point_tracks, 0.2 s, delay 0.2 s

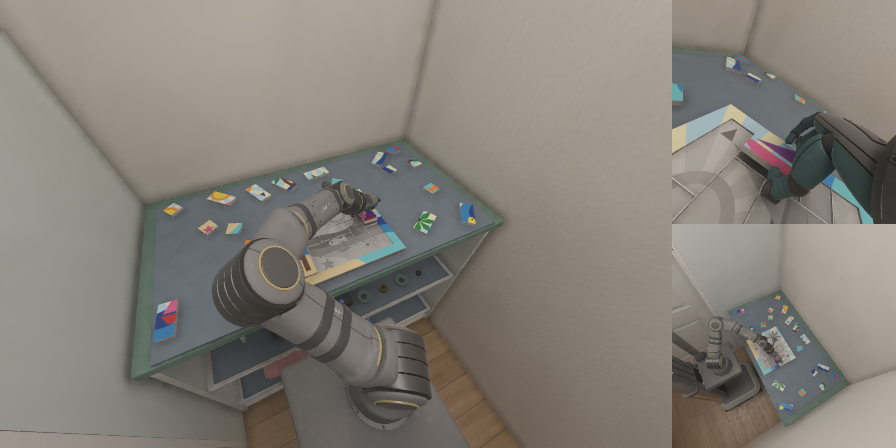R 87 -42 767, -2 39 92, 89 -42 19, 24, tips 14 14 91, 13 64 92, 5 38 53. Base. Camera 583, 0 -67 -74
0: (368.5, 189.7, 0.657)
1: (356.9, 212.6, 0.763)
2: (369.2, 206.8, 0.771)
3: (0.014, 0.014, 0.091)
4: (0.013, 0.064, 0.092)
5: (0.005, 0.038, 0.053)
base: (0.000, 0.000, 0.000)

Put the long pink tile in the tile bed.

0: (368.3, 192.8, 0.663)
1: (358.8, 213.7, 0.771)
2: (366.7, 209.8, 0.776)
3: (0.014, 0.023, 0.089)
4: (0.014, 0.055, 0.089)
